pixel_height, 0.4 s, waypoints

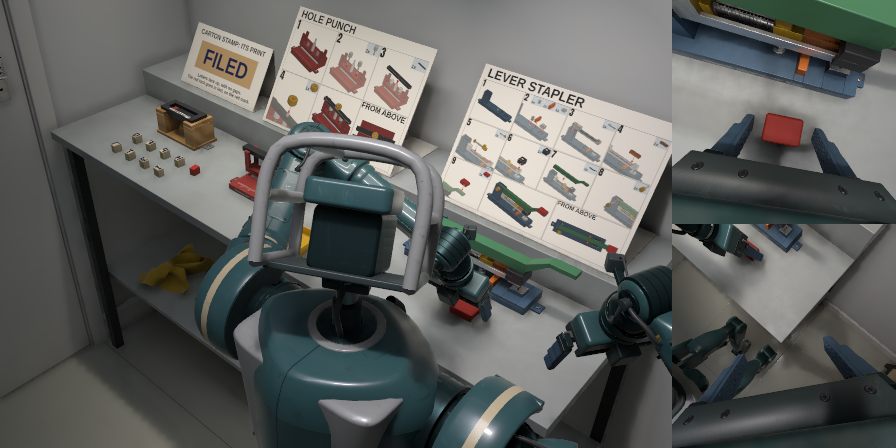R 376 779 775, -7 91 41, 98 -1 21, 105. L 256 942 1070, 29 89 34, 76 0 -65, 80. Base. Camera 966, 0 58 82, 100 -1 0

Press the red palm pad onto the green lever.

R587353186500499501500 L465303024500500500449
